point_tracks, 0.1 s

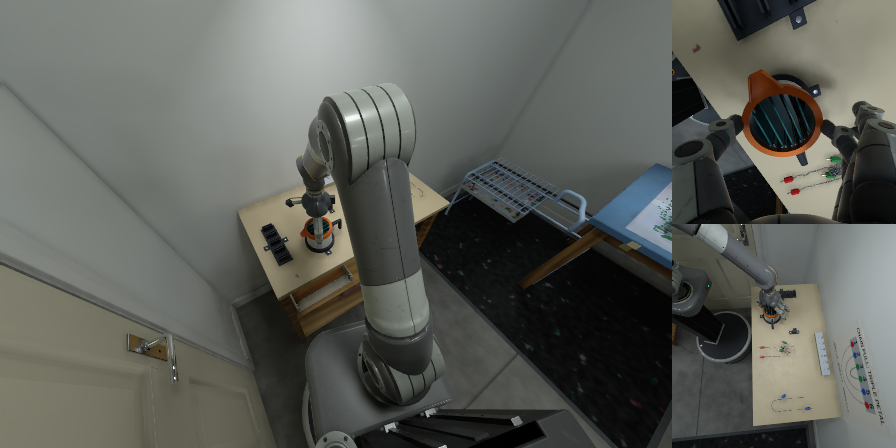R -69 5 872, -1 62 78, -11 -78 62, 102, tips 0 -66 176, 30 98 176, 0 59 178, -30 97 176. Camera 777, 0 -64 -77
0: (315.5, 202.8, 0.778)
1: (318.1, 237.0, 0.834)
2: (316.3, 212.4, 0.909)
3: (0.000, -0.066, 0.176)
4: (0.030, 0.098, 0.176)
5: (0.000, 0.059, 0.178)
6: (-0.030, 0.097, 0.176)

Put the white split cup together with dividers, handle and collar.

0: (315.5, 202.8, 0.778)
1: (318.1, 237.3, 0.833)
2: (316.3, 212.3, 0.910)
3: (0.000, -0.068, 0.176)
4: (0.030, 0.098, 0.175)
5: (0.000, 0.061, 0.178)
6: (-0.030, 0.098, 0.176)
